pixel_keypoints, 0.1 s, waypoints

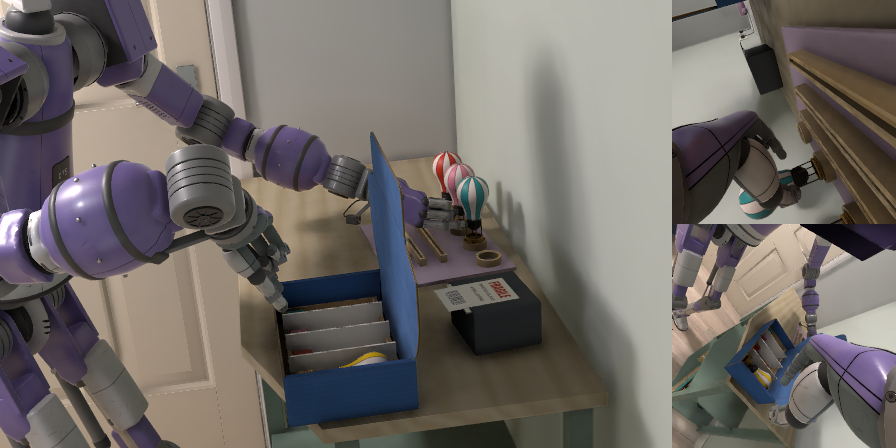R -71 82 1230, 49 78 39, -14 -37 92, 18, tips 15 24 125, 15 70 126, 6 43 74, -10 40 66. L 221 -11 1898, 95 13 29, -22 -36 90, 24, tips 16 -19 124, 15 -74 125, 6 -43 74, -10 -41 66. Base. Camera 815, -9 -92 -39

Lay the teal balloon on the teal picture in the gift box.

R387484500441609502439591498t500500500i500500500m500499500r500500500 L564478502619484503628499500t500500500i500500500m500500499r500500500 B500500500
